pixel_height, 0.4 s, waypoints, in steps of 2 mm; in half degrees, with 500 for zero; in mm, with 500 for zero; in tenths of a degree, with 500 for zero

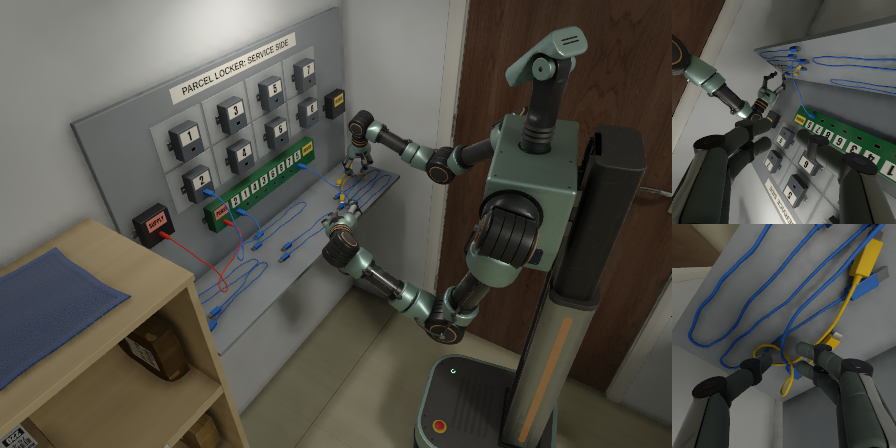R 31 969 1534, -8 96 25, -96 -1 -28, 25, tips 0 -21 145, 12 21 146, -12 21 146. L -26 820 1091, 1 22 97, -91 41 -8, 26, tips 0 22 145, 12 -22 147, -12 -21 146. Base. Camera 1849, -3 62 78, 100 5 0

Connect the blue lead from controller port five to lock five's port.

R357176425500500500489t500503500i500498500m500498500 L341209514t500500500i500500500m500500500 B500500500
